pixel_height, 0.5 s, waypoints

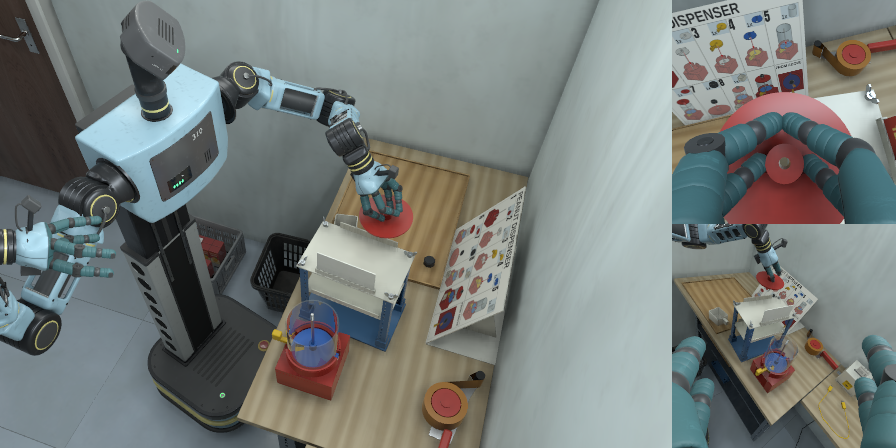R -406 857 630, 85 41 33, 48 -33 -82, 112, tips 19 -66 131, 19 66 131, -19 66 131, -19 -66 131. L 151 1089 914, 52 80 -28, -54 5 -84, 0, tips 18 5 131, 19 -8 130, -19 -20 131, -19 21 131. Base. Camera 1480, 1 78 62, 100 -2 0

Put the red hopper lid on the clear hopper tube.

R098245622t500500500r500500500 L322241436500534503500t500498499i500504498m500505499r500496499 B500500500
